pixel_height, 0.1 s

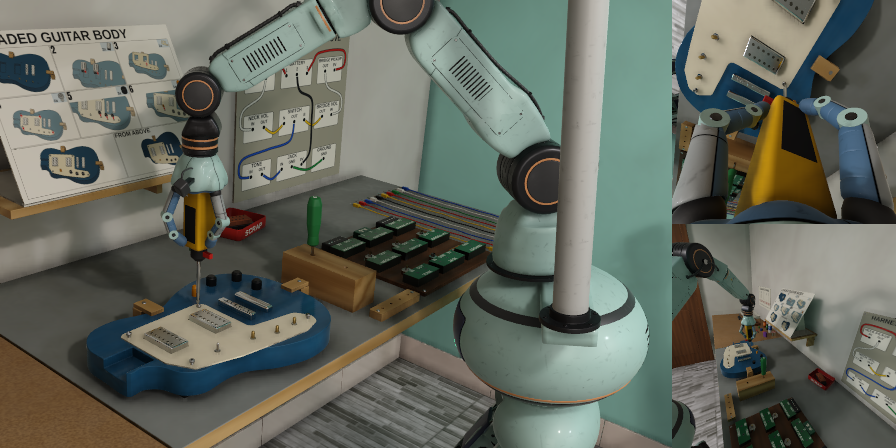R -200 489 1221, 1 100 -1, -78 1 62, 39, tips 0 -25 145, 26 13 146, -25 12 146. Base. Camera 626, 3 34 94, 100 -7 0

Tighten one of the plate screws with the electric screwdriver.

R199236136499499499485t500528485i464481477m536481476 B500500500
